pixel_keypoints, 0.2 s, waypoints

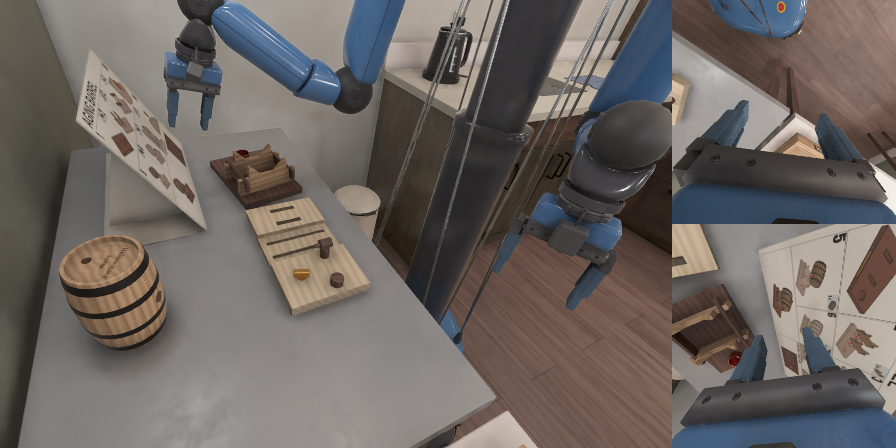R -306 -214 707, -34 74 58, -83 5 -56, 52. L 297 83 508, -16 82 54, 80 43 -42, 94. Base. Camera 515, 9 -77 -63

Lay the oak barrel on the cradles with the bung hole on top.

R350251426361352425321341425 L741481500 B500500500
